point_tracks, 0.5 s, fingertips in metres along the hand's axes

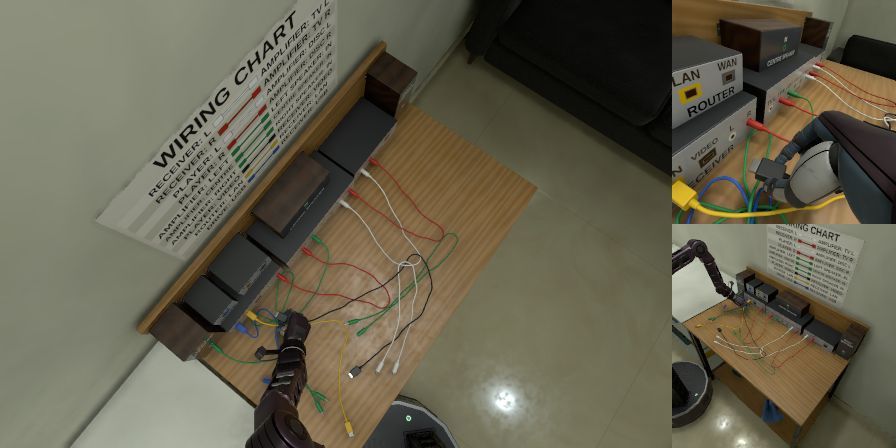R -139 254 1129, -43 -3 90, 50 -84 21, 9, tips 13 24 105, 14 52 106, 6 38 52, -9 36 47, -19 35 43. Base. Camera 1240, 0 -24 -97
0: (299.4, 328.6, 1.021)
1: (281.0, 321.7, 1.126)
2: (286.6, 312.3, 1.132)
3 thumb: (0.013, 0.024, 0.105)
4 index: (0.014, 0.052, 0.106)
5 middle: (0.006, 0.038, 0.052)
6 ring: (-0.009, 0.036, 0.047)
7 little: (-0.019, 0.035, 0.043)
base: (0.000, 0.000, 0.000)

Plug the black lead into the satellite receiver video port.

0: (279.1, 320.6, 1.064)
1: (265.6, 310.3, 1.172)
2: (270.2, 304.7, 1.176)
3 thumb: (0.015, 0.040, 0.100)
4 index: (0.016, 0.035, 0.100)
7 little: (-0.018, 0.035, 0.044)
